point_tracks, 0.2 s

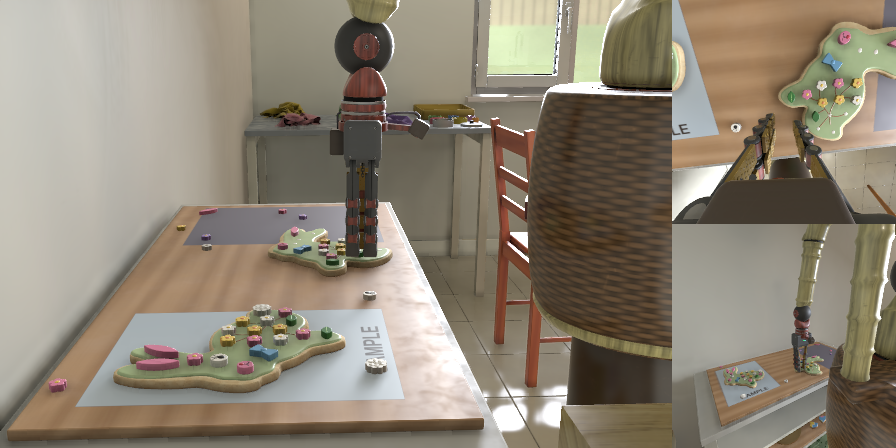R 38 22 1034, 0 97 26, 5 -26 96, 29. Base. Camera 353, -1 -97 -25
0: (361.7, 158.0, 1.003)
1: (360.4, 242.9, 1.011)
2: (361.0, 233.7, 1.057)
base: (0.000, 0.000, 0.000)

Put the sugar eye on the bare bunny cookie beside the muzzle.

0: (364.9, 163.7, 0.958)
1: (363.2, 252.5, 0.964)
2: (364.8, 242.7, 1.011)
